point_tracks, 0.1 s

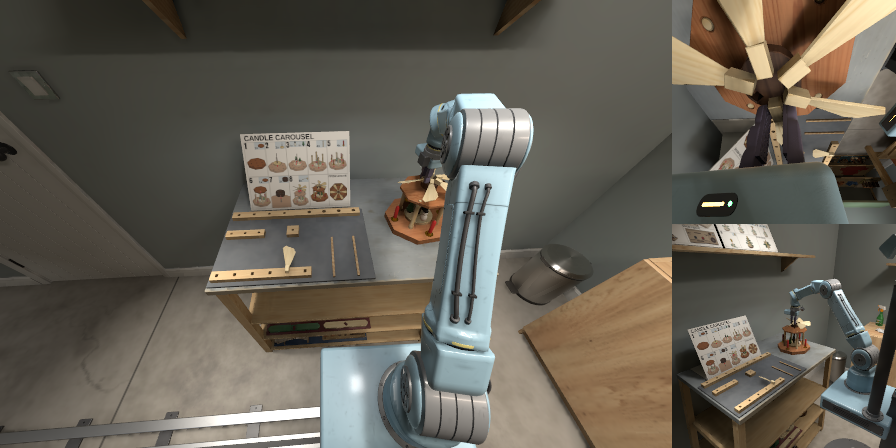R 300 -152 745, 0 67 74, 22 72 -65, 15. Base. Camera 660, 0 -68 -73
0: (437.4, 143.8, 0.656)
1: (422.7, 174.4, 0.757)
2: (427.8, 180.6, 0.734)
base: (0.000, 0.000, 0.000)

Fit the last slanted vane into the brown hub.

0: (439.5, 137.9, 0.643)
1: (423.5, 168.9, 0.747)
2: (430.4, 177.0, 0.717)
